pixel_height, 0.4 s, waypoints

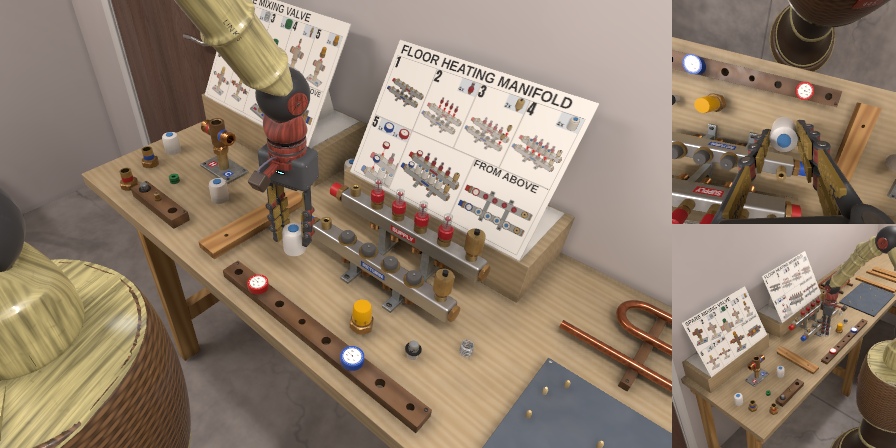R -79 622 709, 0 100 1, -88 0 47, 41. Base. Camera 760, 0 65 76, 100 0 0

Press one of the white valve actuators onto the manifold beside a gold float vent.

R355226168499429500491 B500500500
